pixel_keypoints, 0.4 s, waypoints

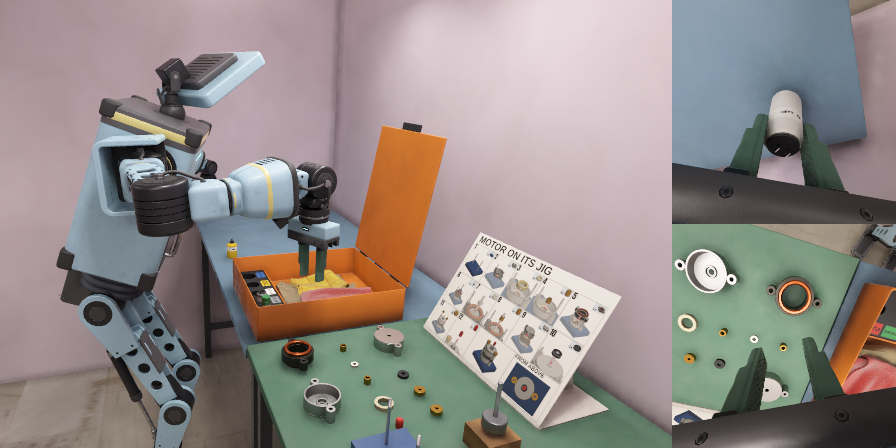R -53 108 1041, -5 96 27, -76 -21 61, 36. L -586 -81 2258, 2 87 50, -97 -10 21, 32. Base. Camera 642, 5 -96 -28

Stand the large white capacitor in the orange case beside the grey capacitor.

R477494500 L376423485379457484382457486
